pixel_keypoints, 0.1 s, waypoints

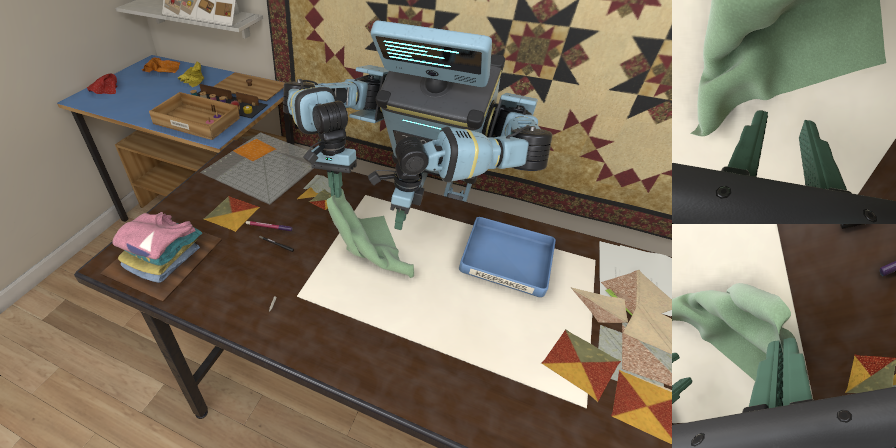R 0 -87 1190, 7 85 52, -89 -17 41, 2. L 175 -9 1189, -3 74 67, 35 -62 70, 31. Base. Camera 900, -1 -74 -68

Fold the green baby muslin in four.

R496389500504452499495450502 L567436510563480509559497510 B500500500
